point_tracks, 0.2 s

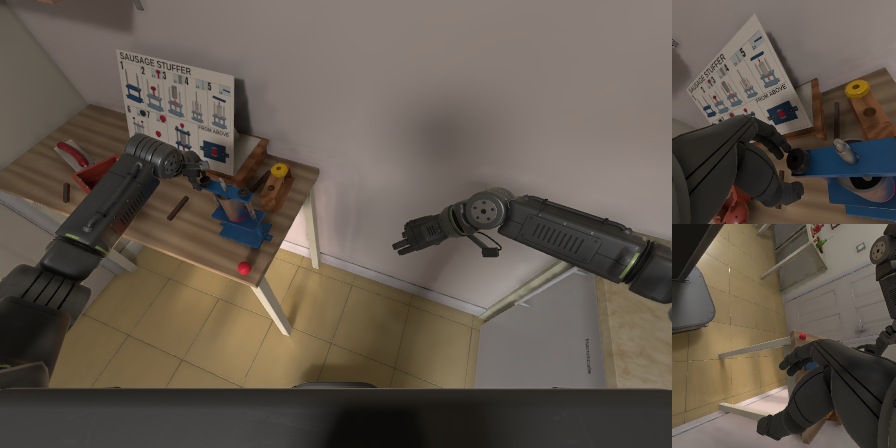R 182 46 678, -2 19 98, -95 31 -8, 60, tips 13 3 104, 20 75 106, 5 76 105, -9 34 55, -18 33 50. L -348 -112 745, 0 54 84, 19 82 -53, 35, tips 12 -15 104, 20 -63 105, 5 -63 105, -9 -34 56, -18 -33 50. Base. Head 0 57. Camera 789, 0 -54 -84
0: (431.1, 235.3, 0.560)
1: (429.1, 237.5, 0.681)
2: (397.2, 248.4, 0.674)
3: (0.013, 0.003, 0.104)
4: (0.020, 0.075, 0.106)
5: (0.005, 0.076, 0.105)
6: (-0.009, 0.034, 0.055)
7: (-0.018, 0.033, 0.050)
10: (177.5, 142.8, 0.645)
11: (198.1, 187.5, 0.731)
12: (199.4, 171.4, 0.760)
13: (0.012, -0.015, 0.104)
14: (0.020, -0.063, 0.105)
15: (0.005, -0.063, 0.105)
16: (-0.009, -0.034, 0.056)
17: (-0.018, -0.033, 0.050)
base: (0.000, 0.000, 0.000)
head: (0.001, 0.999)

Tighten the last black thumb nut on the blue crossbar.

0: (431.6, 235.0, 0.561)
1: (429.4, 237.3, 0.682)
2: (397.6, 248.2, 0.675)
3: (0.013, 0.003, 0.105)
5: (0.005, 0.077, 0.105)
6: (-0.009, 0.034, 0.054)
10: (178.3, 142.5, 0.645)
11: (198.8, 187.2, 0.731)
12: (200.1, 171.1, 0.761)
13: (0.012, -0.014, 0.104)
14: (0.020, -0.064, 0.106)
16: (-0.009, -0.033, 0.055)
17: (-0.018, -0.033, 0.049)
